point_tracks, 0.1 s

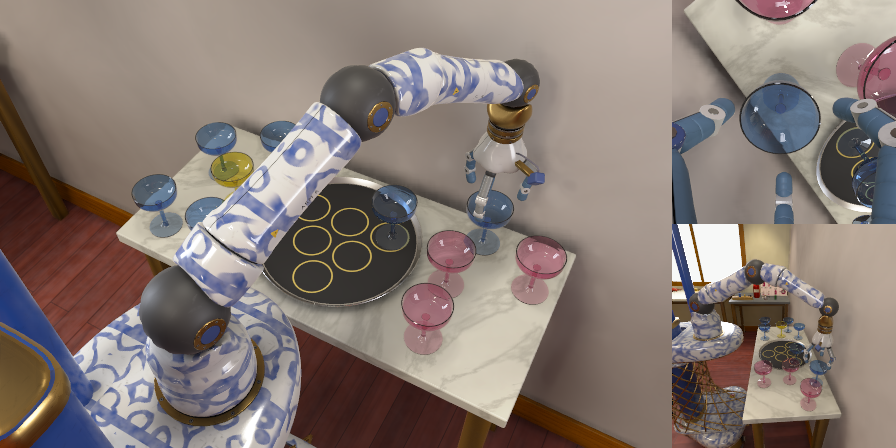R 289 -54 1194, 3 67 74, -100 2 2, 97, tips 0 -57 147, 49 28 147, -49 28 147. Base. Camera 1011, -3 -66 -75
0: (500.6, 145.3, 1.104)
1: (521.8, 193.3, 1.193)
2: (458.6, 194.9, 1.195)
3: (0.000, -0.057, 0.147)
4: (0.049, 0.028, 0.147)
5: (-0.049, 0.028, 0.147)
base: (0.000, 0.000, 0.000)

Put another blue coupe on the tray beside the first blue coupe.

0: (500.0, 148.0, 1.109)
1: (521.6, 195.2, 1.198)
2: (458.4, 197.0, 1.200)
3: (0.000, -0.058, 0.147)
4: (0.050, 0.028, 0.147)
5: (-0.049, 0.029, 0.147)
